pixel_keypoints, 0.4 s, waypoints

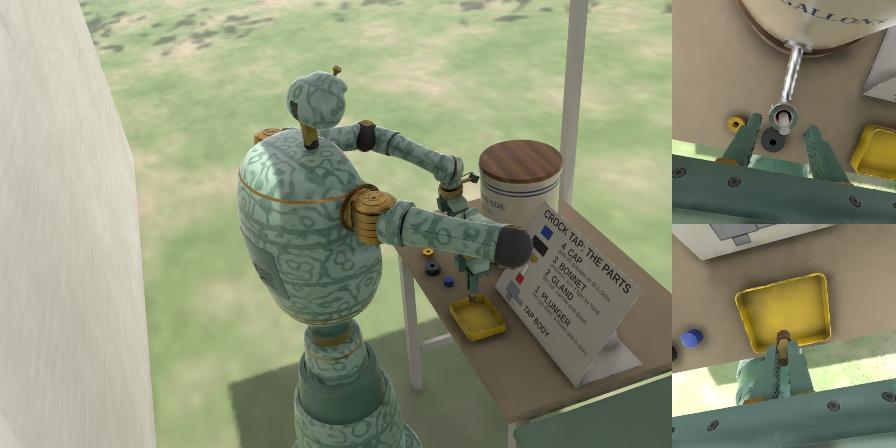R 372 173 1814, 12 82 56, 29 51 -81, 10. L 367 5 2019, 22 79 58, 28 51 -81, 50. Base. Camera 1341, -13 -81 -56

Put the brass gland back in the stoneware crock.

R634541500632590498636595502 L598431502608488502598471502 B500500500
